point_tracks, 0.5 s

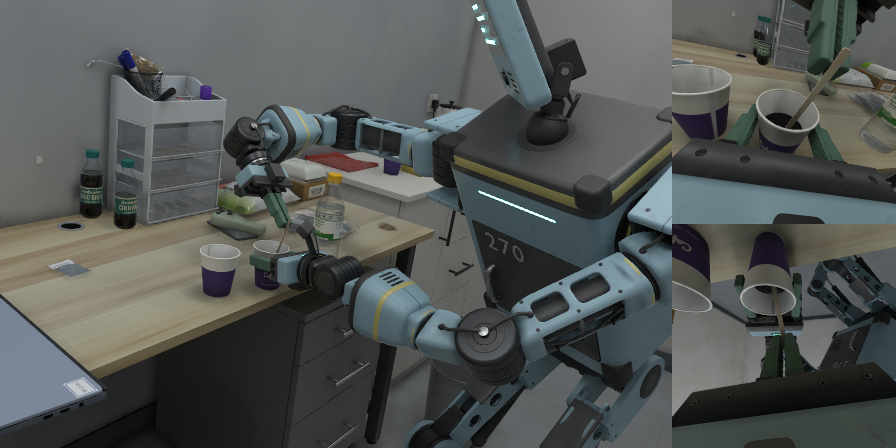R -107 -6 1310, 43 84 -32, 60 0 80, 5. L -136 69 1325, -69 -14 71, 72 -11 68, 64. Camera 547, 14 -94 -30
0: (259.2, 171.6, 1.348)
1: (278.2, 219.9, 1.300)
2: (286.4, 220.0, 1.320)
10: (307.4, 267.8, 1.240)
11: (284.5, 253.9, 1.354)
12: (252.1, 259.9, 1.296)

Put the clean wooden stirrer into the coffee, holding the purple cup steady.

0: (259.2, 171.6, 1.348)
1: (270.1, 219.9, 1.280)
2: (294.1, 220.1, 1.339)
10: (307.3, 267.8, 1.240)
11: (284.3, 254.0, 1.354)
12: (252.3, 259.9, 1.297)
